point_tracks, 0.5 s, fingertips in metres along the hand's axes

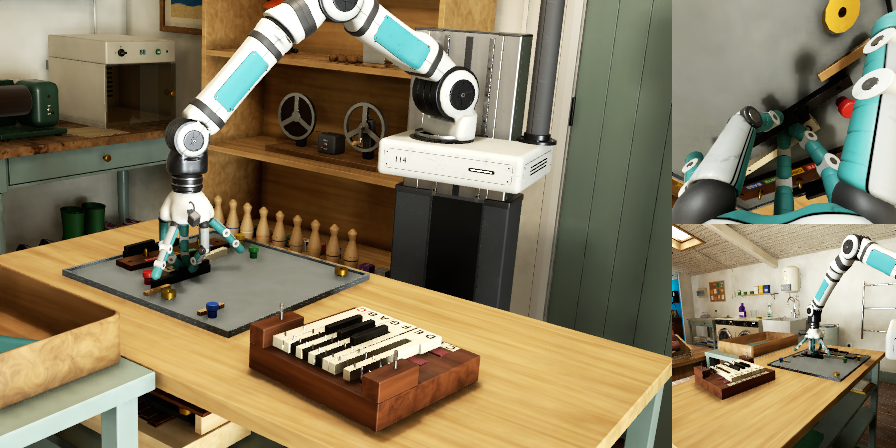R -294 78 1628, -5 96 26, -80 -19 56, 12, tips 0 -14 147, 113 -36 129, 8 11 147, -8 11 147, -113 -36 129. Base. Camera 1358, 5 -96 -26
0: (186.0, 203.6, 1.596)
1: (191.6, 264.4, 1.619)
2: (180.3, 260.8, 1.637)
3 thumb: (0.000, -0.014, 0.147)
4 index: (0.113, -0.036, 0.129)
5 middle: (0.008, 0.011, 0.147)
6 ring: (-0.008, 0.011, 0.147)
7 little: (-0.113, -0.036, 0.129)
base: (0.000, 0.000, 0.000)

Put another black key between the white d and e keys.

0: (186.5, 197.5, 1.593)
1: (189.9, 257.8, 1.619)
2: (182.8, 255.6, 1.630)
3 thumb: (0.000, 0.014, 0.127)
4 index: (0.107, -0.034, 0.134)
5 middle: (-0.008, -0.010, 0.129)
6 ring: (0.007, -0.010, 0.130)
7 little: (-0.107, -0.034, 0.134)
